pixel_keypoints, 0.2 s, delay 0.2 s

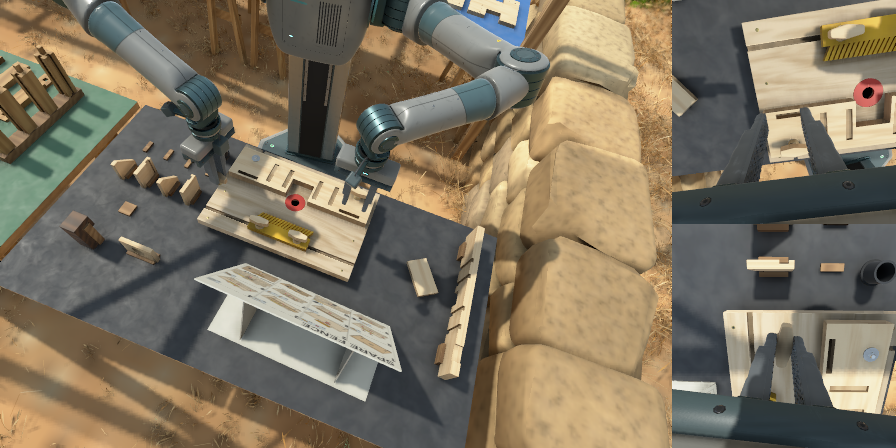R -309 -127 952, -13 48 87, 47 -74 48, 19. L 48 -54 896, -13 47 87, -93 -36 6, 40. Base. Camera 1748, 13 -47 -87

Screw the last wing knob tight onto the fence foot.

R411338565414390564414381554 L528423500 B500500500
